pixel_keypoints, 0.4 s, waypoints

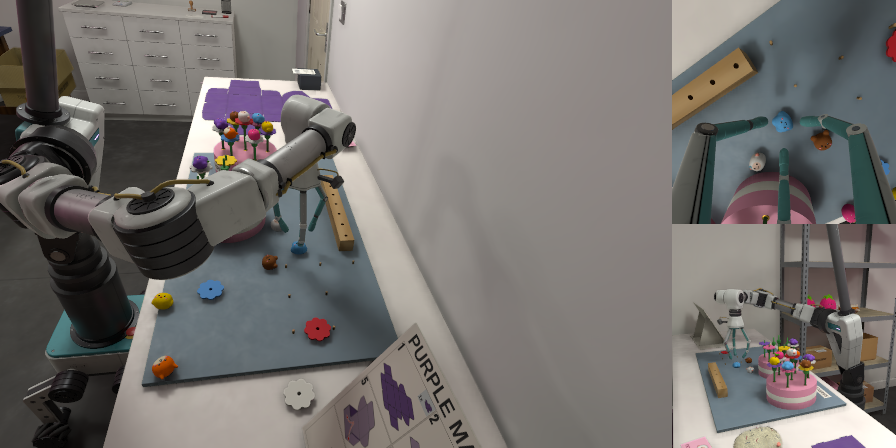R -90 21 894, -10 78 62, -77 33 -55, 56, tips 0 -35 200, 30 17 199, -30 17 200. Base. Camera 652, 11 -78 -62

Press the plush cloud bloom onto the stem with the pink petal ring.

R465460513473512510450527515i500500500m500500500 B500500500
